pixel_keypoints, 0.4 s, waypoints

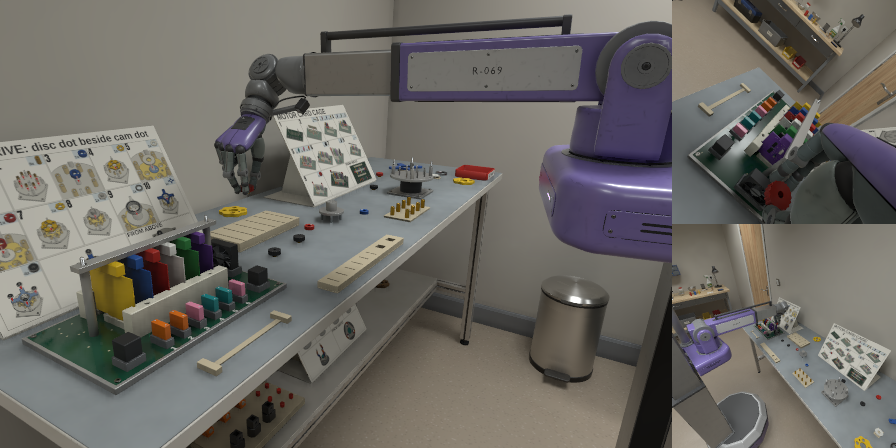R -174 -75 914, -2 94 33, -44 29 -85, 20, tips 15 28 122, 24 63 123, 6 64 123, -7 29 65, -17 31 57. Base. Camera 394, 2 -95 -32

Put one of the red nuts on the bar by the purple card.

R367349417373448415371453424t501514496i499492498m500494497r500500499l501500501 B500500500
